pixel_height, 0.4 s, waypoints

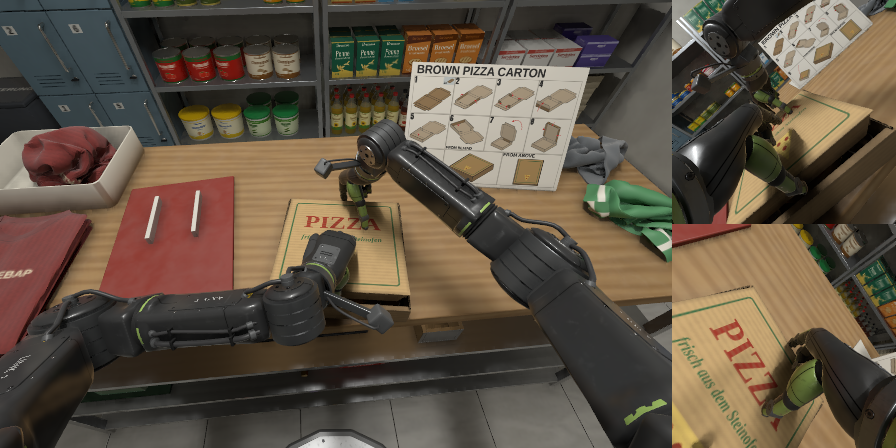R 41 517 491, 9 97 -21, -37 23 90, 69, tips 15 -11 122, 15 103 124, 6 43 74, -10 40 66, -21 39 60. L 15 489 324, 11 93 35, -27 37 -89, 71, tips 16 13 122, 15 -102 125, 6 -43 75, -10 -40 66, -22 -39 59. Base. Head 0 49. Camera 577, 0 75 66, 100 0 0

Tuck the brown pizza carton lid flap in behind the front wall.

R351208065487499495483t500499500i501489503m500500500r500500499l500500500 L343255113504500498484t496493501i500497499m500500500r500500499l500500500 B500500500 E501499
